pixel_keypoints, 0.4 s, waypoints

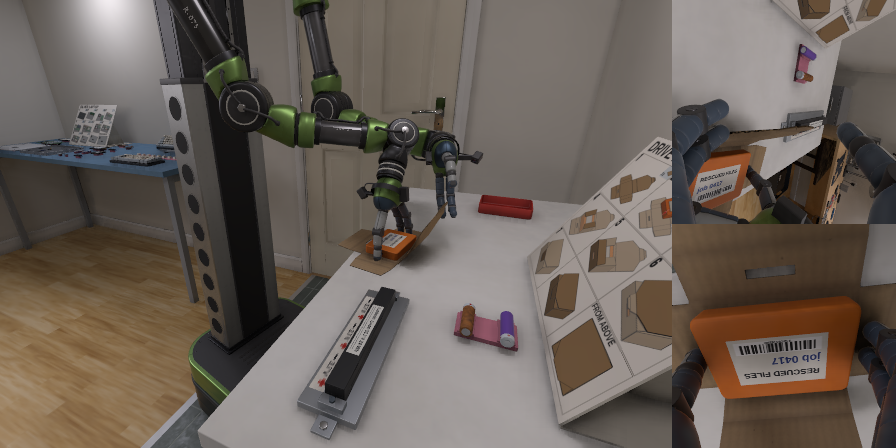R 132 41 777, 12 94 33, 58 -34 74, 126, tips 0 -73 145, 12 71 146, -12 70 147. L 243 -57 707, -7 84 -54, -19 -54 -82, 90, tips 0 54 146, 12 -53 147, -12 -54 147. Base. Camera 355, -2 -92 -38

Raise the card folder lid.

R550448497540541500567507494t500501501i500497502m500500500 L610396540618432550614474537t500500500i500500500m500508501 B500500500
